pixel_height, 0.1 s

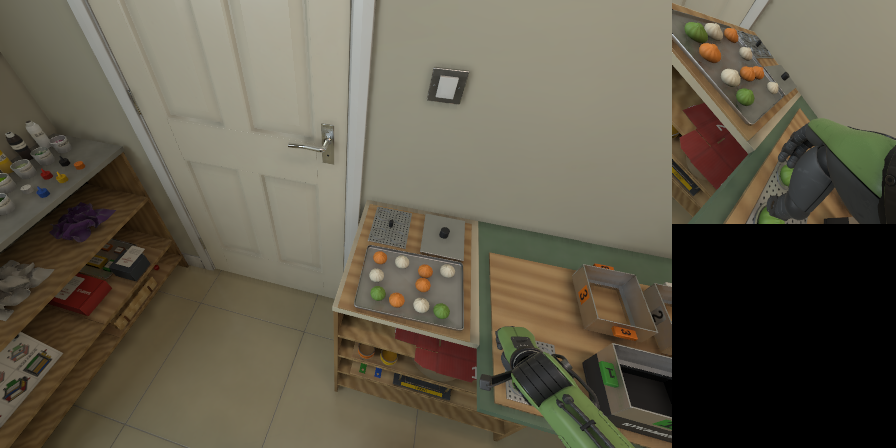R 379 738 265, 26 96 -2, 15 -2 99, 46, tips 15 16 124, 23 77 125, 6 77 125, -10 41 65. Base. Camera 821, 0 74 67, 100 0 0

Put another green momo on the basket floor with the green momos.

R481343083499491500501t500500500i500501499m500500500r500500500 B500500500
